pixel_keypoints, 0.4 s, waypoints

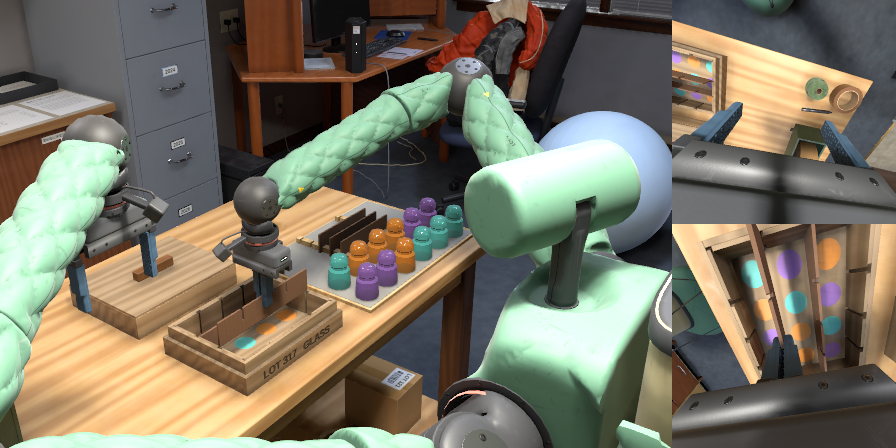R -138 145 1494, 2 90 44, -79 -26 55, 3. L -313 87 1114, 2 90 43, -58 36 -73, 110. Base. Camera 883, -2 -90 -43

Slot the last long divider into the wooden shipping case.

R425540505433624506426620504 L271476500
